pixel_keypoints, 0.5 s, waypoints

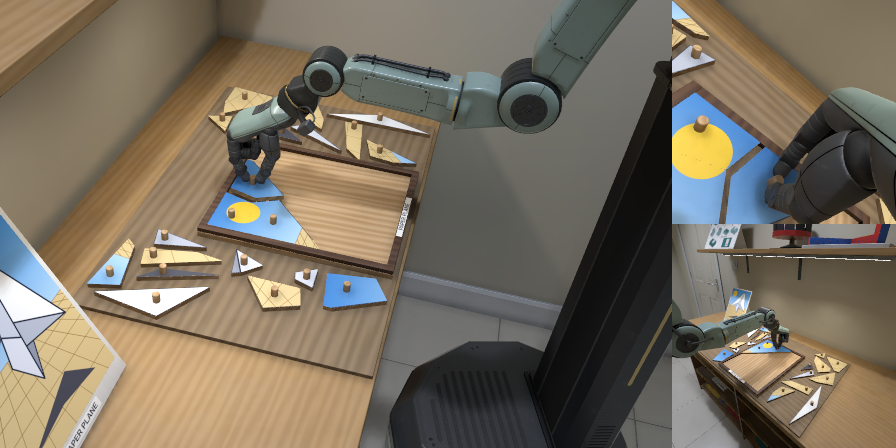R -159 -95 1398, -8 76 64, -98 -17 8, 0, tips 20 41 148, 22 68 150, 8 53 81, -14 50 72. Base. Camera 895, 8 -76 -64

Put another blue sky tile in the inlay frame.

R412352499416433499406430499t500505498i501495498m500500501r500500501 B500500500
